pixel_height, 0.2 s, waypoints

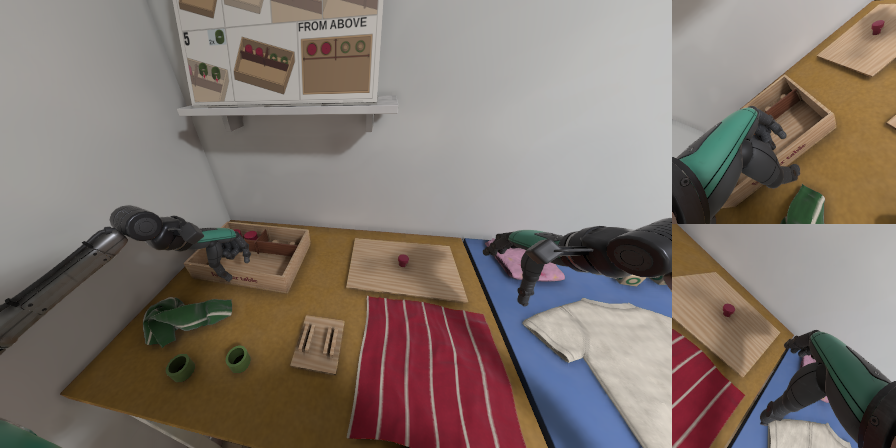R 331 362 313, -3 99 11, -2 -11 99, 96, tips 15 -12 123, 21 106 124, 4 106 125, -13 107 122, -28 104 102. L -257 392 382, 16 99 -7, -40 0 -92, 29, tips 16 -16 124, 15 -77 125, 7 -44 75, -10 -40 66, -21 -39 60. Base. Head 14 26. Camera 491, -2 58 81, 100 4 0

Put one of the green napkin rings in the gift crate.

R504272129500500499500t500500500i500500500r500500500l500500500 L232288098499550499499t500501500i500500500m500500499r500500500l500500500 B500500500
